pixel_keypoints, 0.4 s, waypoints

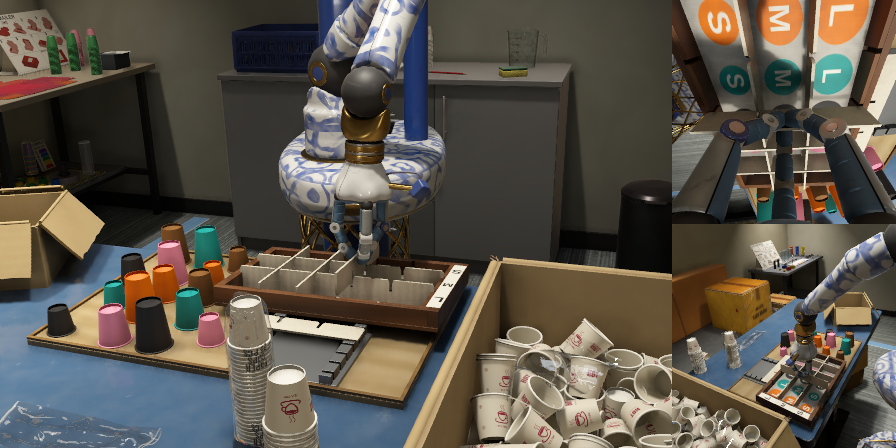R 39 47 1199, -2 96 28, -81 15 -57, 1, tips 0 -6 146, 7 4 146, -9 6 147. Base. Camera 546, -4 -94 -34

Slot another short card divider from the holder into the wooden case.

R525434500528545499520547501t500509496i489494493m513492492 B500500500
